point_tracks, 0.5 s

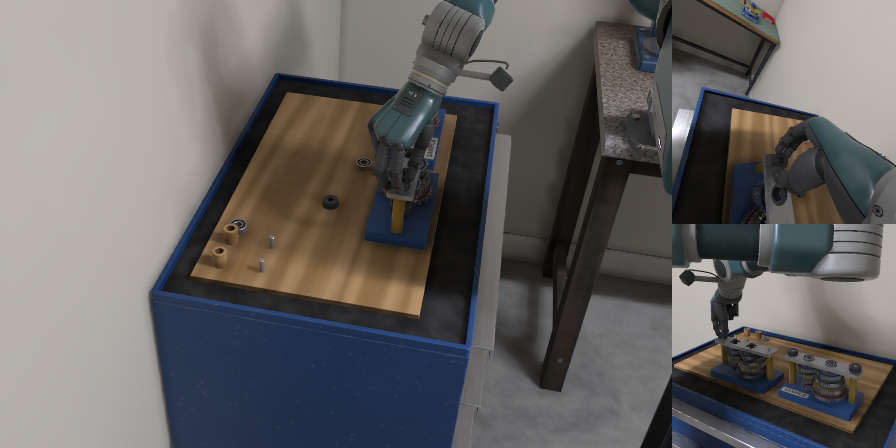R 98 -66 1217, -3 78 63, -69 44 -58, 19, tips 15 30 124, 24 63 125, 7 64 125, -10 43 56, -22 42 51. Base. Camera 831, 3 -78 -62
0: (408.5, 107.8, 1.142)
1: (409.9, 172.8, 1.229)
2: (393.0, 183.4, 1.206)
3: (0.015, 0.030, 0.124)
4: (0.024, 0.063, 0.125)
5: (0.007, 0.064, 0.125)
6: (-0.010, 0.043, 0.056)
7: (-0.022, 0.042, 0.051)
base: (0.000, 0.000, 0.000)

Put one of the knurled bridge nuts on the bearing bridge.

0: (407.6, 107.4, 1.142)
1: (408.4, 178.6, 1.216)
2: (392.3, 176.9, 1.218)
3: (0.017, 0.043, 0.120)
4: (0.023, 0.056, 0.123)
5: (0.006, 0.057, 0.122)
6: (-0.010, 0.044, 0.056)
7: (-0.021, 0.041, 0.051)
